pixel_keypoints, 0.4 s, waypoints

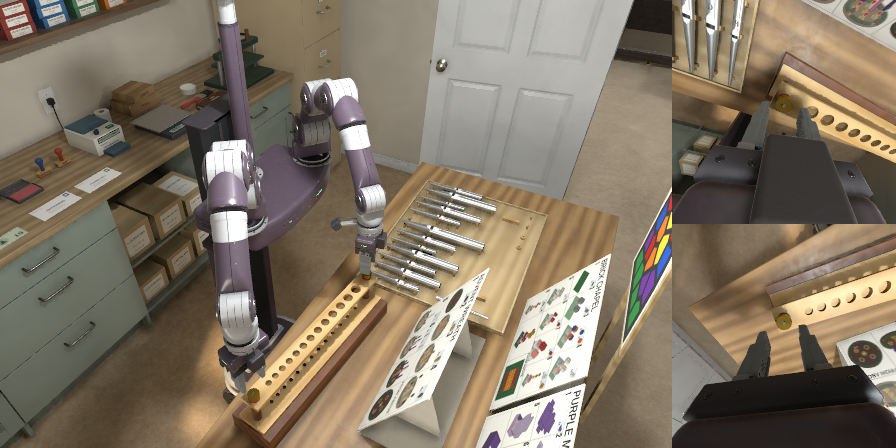R -184 330 1062, 0 77 64, 69 -46 56, 41. L 88 110 1370, 1 77 64, -32 60 -73, 41. Base. Camera 1147, 0 -77 -63

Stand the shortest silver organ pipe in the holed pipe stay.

R407677499 L532509499 B499511477
